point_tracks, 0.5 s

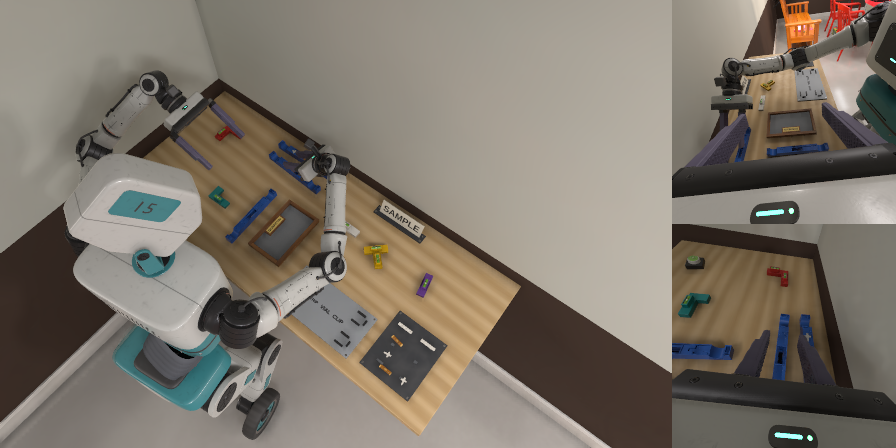R -143 -215 1659, -57 -17 80, 68 -65 34, 48. L -320 -214 1418, 71 68 20, -58 71 -40, 128. Base. Camera 1439, -2 -48 -88
0: (311.2, 161.5, 1.562)
1: (285.0, 165.2, 1.647)
2: (299.3, 152.8, 1.670)
10: (191.4, 118.1, 1.395)
11: (205.8, 165.5, 1.389)
12: (240.2, 131.8, 1.448)
base: (0.000, 0.000, 0.000)

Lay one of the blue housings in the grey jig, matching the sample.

0: (312.0, 166.9, 1.599)
1: (286.2, 170.3, 1.684)
2: (300.2, 158.2, 1.707)
